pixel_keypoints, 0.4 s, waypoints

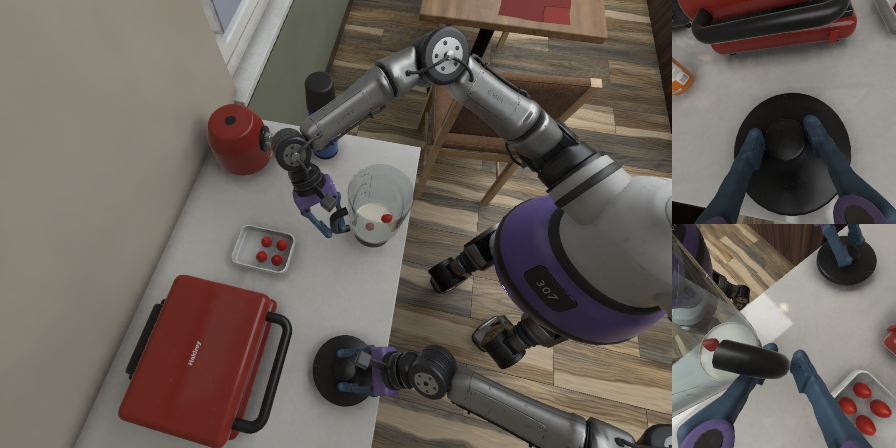R -5 8 729, 38 72 58, -90 43 6, 17. L 22 320 701, -72 28 63, -2 -92 38, 49. Camera 1725, -3 -38 -92

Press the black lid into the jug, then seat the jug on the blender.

R471445496492512490483514492 L554716500508694497509738503
